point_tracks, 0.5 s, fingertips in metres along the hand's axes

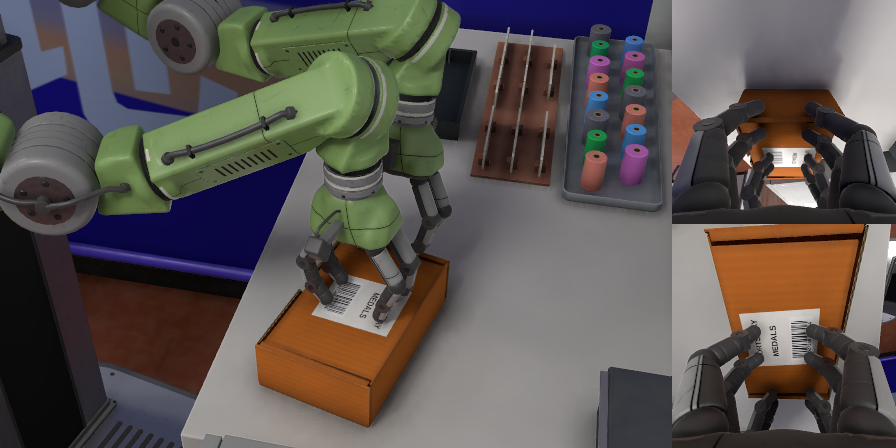R 26 76 1051, 6 78 62, -89 -25 39, 50, tips 18 -33 146, 18 32 146, -18 32 146, -18 -34 147. L 67 17 1130, -9 91 40, 89 25 -38, 44, tips 18 30 147, 18 -30 147, -18 -29 147, -18 30 146. Base. Camera 805, -1 -77 -63
0: (354.1, 205.9, 0.977)
1: (387.0, 300.2, 1.038)
2: (331.1, 283.1, 1.065)
3 thumb: (0.018, -0.033, 0.146)
4 index: (0.018, 0.032, 0.146)
5 middle: (-0.018, 0.032, 0.146)
6 ring: (-0.018, -0.034, 0.147)
10: (402.4, 142.7, 1.083)
11: (415.1, 244.4, 1.118)
12: (366.2, 230.4, 1.143)
13 thumb: (0.018, 0.030, 0.147)
14 index: (0.018, -0.030, 0.147)
15 middle: (-0.018, -0.029, 0.147)
16 ring: (-0.018, 0.030, 0.146)
base: (0.000, 0.000, 0.000)

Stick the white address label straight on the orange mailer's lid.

0: (326.8, 165.9, 0.929)
1: (371.3, 267.8, 0.982)
2: (313.5, 255.0, 1.013)
3 thumb: (0.019, -0.033, 0.146)
4 index: (0.018, 0.033, 0.146)
5 middle: (-0.018, 0.033, 0.147)
6 ring: (-0.018, -0.033, 0.146)
10: (392.7, 86.1, 1.066)
11: (426.3, 183.6, 1.109)
12: (377.3, 177.2, 1.139)
13 thumb: (0.018, 0.030, 0.146)
14 index: (0.018, -0.030, 0.146)
15 middle: (-0.018, -0.030, 0.147)
16 ring: (-0.018, 0.029, 0.146)
